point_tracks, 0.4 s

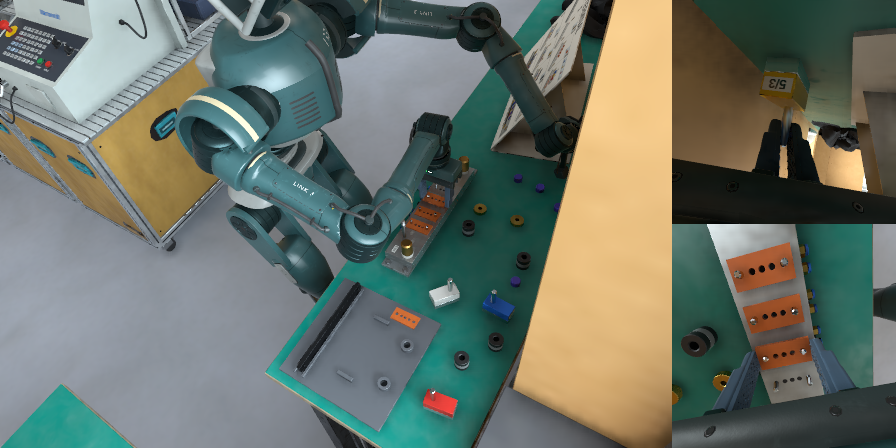R 235 -64 1191, 17 62 76, -81 -35 47, 56. L 638 -218 1213, 80 -17 57, -55 -58 60, 9. Base. Camera 961, -17 -62 -76
0: (433.6, 159.2, 1.100)
1: (449.4, 201.1, 1.173)
2: (420.4, 190.7, 1.209)
10: (574.0, 136.0, 1.144)
11: (595.2, 129.5, 1.221)
12: (605.6, 135.2, 1.204)
base: (0.000, 0.000, 0.000)

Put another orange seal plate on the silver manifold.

0: (433.6, 161.7, 1.106)
1: (447.6, 202.6, 1.182)
2: (422.2, 193.4, 1.213)
10: (573.9, 136.0, 1.144)
11: (596.7, 130.3, 1.219)
12: (604.0, 134.3, 1.207)
